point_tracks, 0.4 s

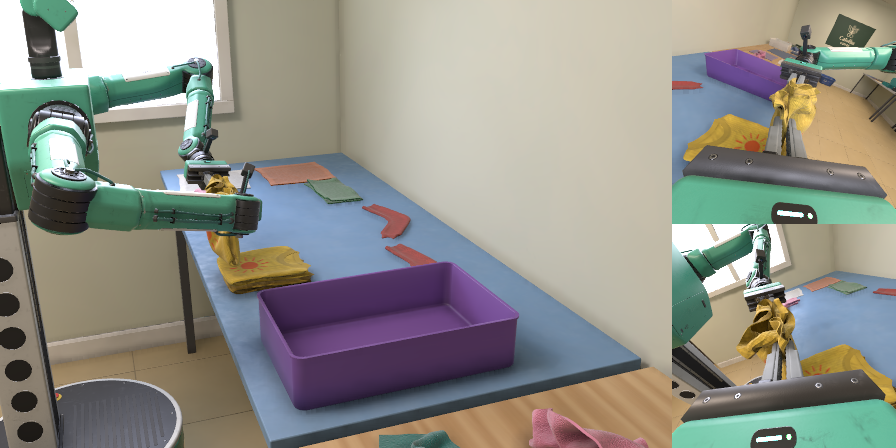R -247 -46 1664, -25 -12 96, 97 4 26, 7. L -296 -88 1779, 43 50 -75, -88 3 -48, 7. Base. Camera 740, -2 -94 -34
0: (236.0, 208.6, 1.549)
1: (224.4, 203.3, 1.661)
2: (235.9, 203.9, 1.668)
10: (203.5, 167.1, 1.869)
11: (212.3, 188.1, 1.772)
12: (222.7, 188.0, 1.786)
base: (0.000, 0.000, 0.000)

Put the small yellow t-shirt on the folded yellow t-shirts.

0: (234.6, 214.3, 1.528)
1: (224.6, 208.2, 1.641)
2: (236.1, 209.3, 1.647)
10: (202.4, 171.0, 1.848)
11: (213.1, 192.4, 1.754)
12: (223.0, 192.5, 1.768)
